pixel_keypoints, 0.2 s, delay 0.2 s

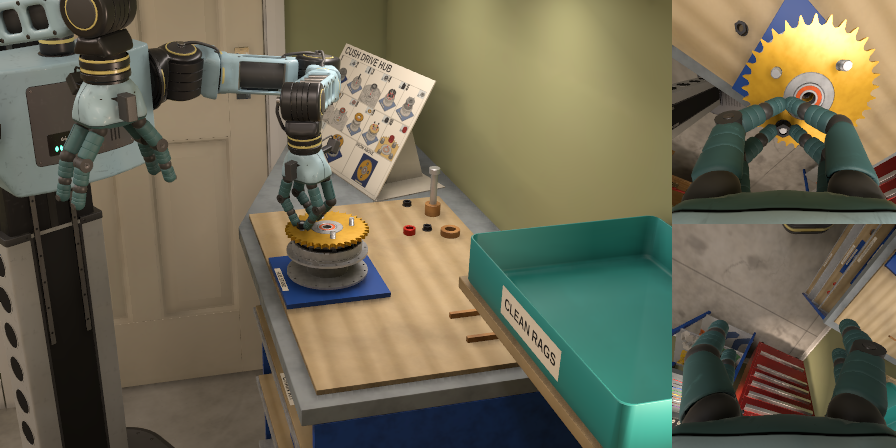R -278 -54 1123, 0 91 41, 72 -28 63, 112, tips 19 -66 131, 19 66 131, -19 66 131, -19 -66 131. L -50 -12 1598, 3 88 46, 79 26 -55, 0, tips 19 7 128, 19 -5 127, -19 -15 131, -19 13 131. Base. Camera 785, 0 -91 -41

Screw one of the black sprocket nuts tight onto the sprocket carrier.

R273298500235455500326416500 L471401495474499486478490494t500502501i500498501m500509497r500493498 B500500500
